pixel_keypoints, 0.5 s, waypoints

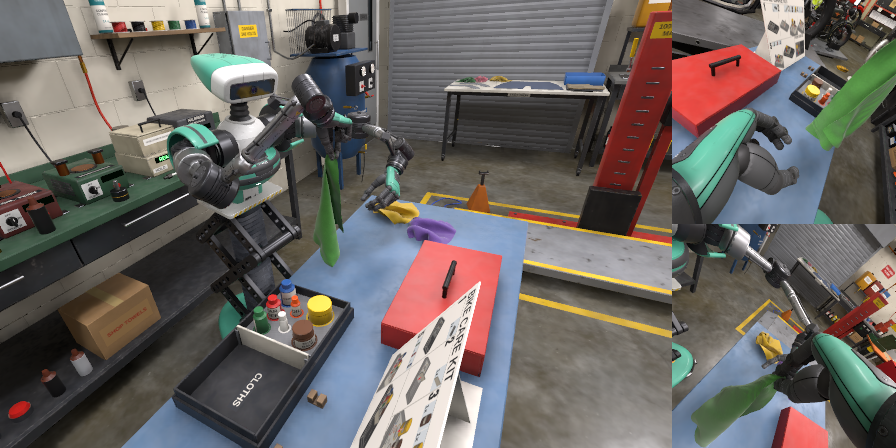R -9 -185 932, 12 78 62, 38 -61 70, 0, tips 15 41 125, 24 48 125, 7 50 126, -10 43 56, -22 42 51. L 99 -71 1111, -76 63 16, -32 -57 75, 32, tips 15 -23 124, 24 -70 125, 7 -70 125, -10 -40 66, -22 -39 60. Base. Camera 663, -5 -87 -49

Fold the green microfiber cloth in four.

R486331515491398517493392516t504529486i495486493m498486492r500500500l500500500 L562441457530470479532482483t500500500i500500500m500500500r500501500l501500499 B500500500
